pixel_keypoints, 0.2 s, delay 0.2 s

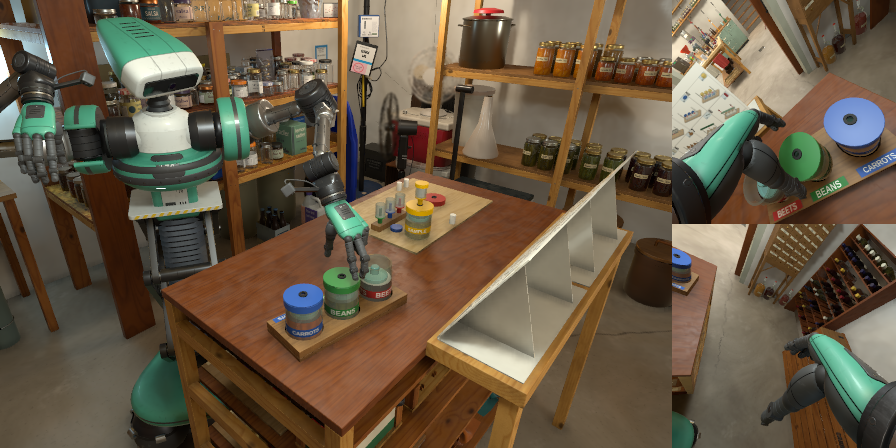R -608 -123 969, -1 89 45, 31 43 -85, 96, tips 15 -12 123, 21 106 124, 4 106 125, -13 107 122, -28 104 102. L 15 87 1004, -2 89 45, -61 -37 70, 96, tips 15 10 124, 24 -102 126, 6 -104 125, -10 -40 66, -21 -40 59. Base. Camera 686, 0 -89 -45

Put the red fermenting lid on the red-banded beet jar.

R206332500 L514477505497533505531564507t500500500i500498500m500500500r500500500l500501500 B500500500
